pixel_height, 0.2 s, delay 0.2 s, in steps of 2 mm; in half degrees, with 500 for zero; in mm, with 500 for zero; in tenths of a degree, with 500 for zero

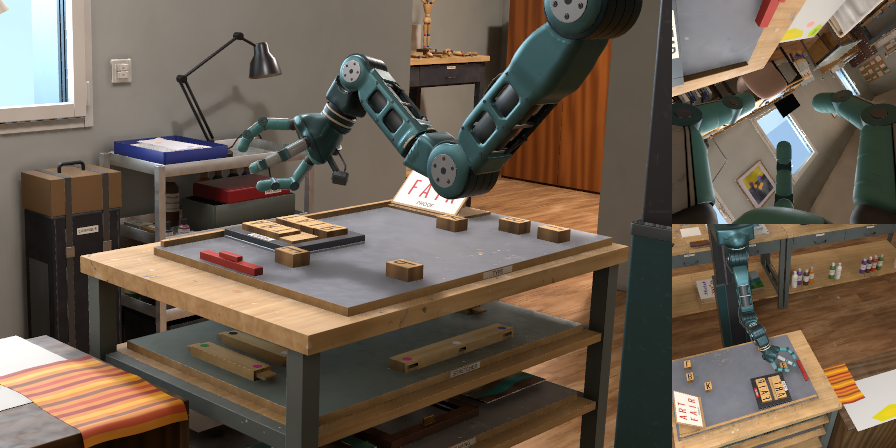R -131 319 1886, -88 43 -19, -32 -84 -45, 66, tips 0 -42 149, 36 21 149, -36 21 149. Base. Camera 1347, 1 22 98, 100 -3 0

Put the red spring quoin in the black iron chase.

R248173509522472493500t500500500i500500500m500500500 B500500500
